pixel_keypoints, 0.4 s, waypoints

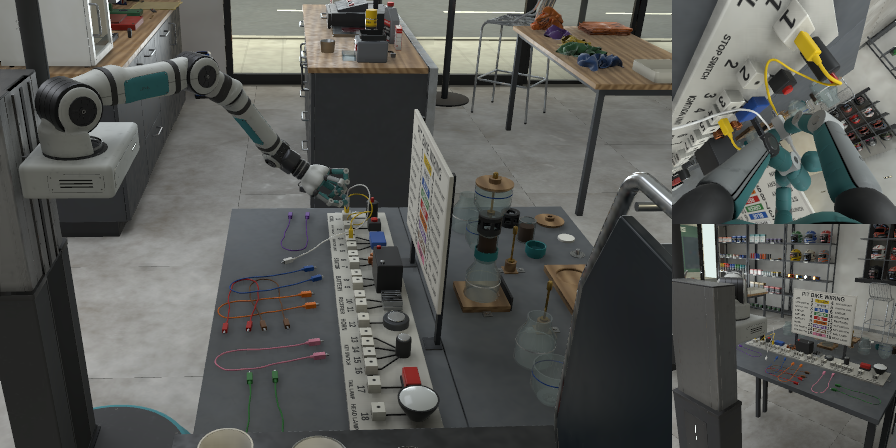R 29 -75 2233, 82 55 13, 54 -70 -46, 38, tips 0 28 99, 12 -2 143, 16 21 108, -16 21 108, -12 -2 142. Base. Camera 1022, 2 -90 -44

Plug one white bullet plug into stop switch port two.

R477448508504489508515470508t500500501i488501492m500500500r500500500l511501493 B500500500
